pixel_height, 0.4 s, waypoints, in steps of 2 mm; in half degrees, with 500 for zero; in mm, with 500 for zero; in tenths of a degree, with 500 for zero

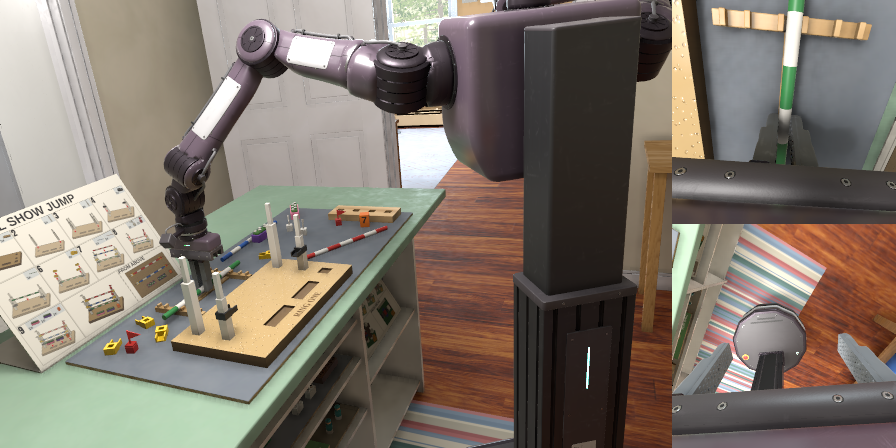R 401 280 1406, 0 100 0, 99 0 15, 110. L -361 526 1135, 0 100 0, -91 0 42, 11. Base. Camera 1379, -4 34 94, 99 11 0

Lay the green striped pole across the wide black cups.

R507116550500500500500 L201275438500500500495 B500500500
